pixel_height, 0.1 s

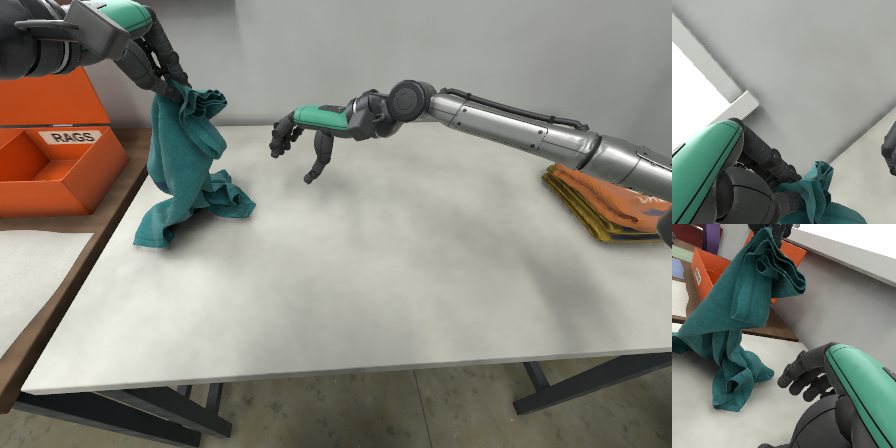R -69 300 412, -45 90 0, -76 -38 52, 57, tips 15 11 125, 21 82 125, 4 83 126, -13 84 121, -28 86 109. L -211 161 390, 9 87 49, -15 50 -86, 0, tips 15 -38 125, 24 -51 126, 3 -52 125, -12 -47 122, -28 -49 109. Base. Head -4 36. Camera 422, 1 74 67, 100 -1 0

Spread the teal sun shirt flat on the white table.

R289162127495511513501t500500500i500500500m500500500r500500500l500500500 L174085261t503477491i496513495m501506497r500500500l500500500 B500500500
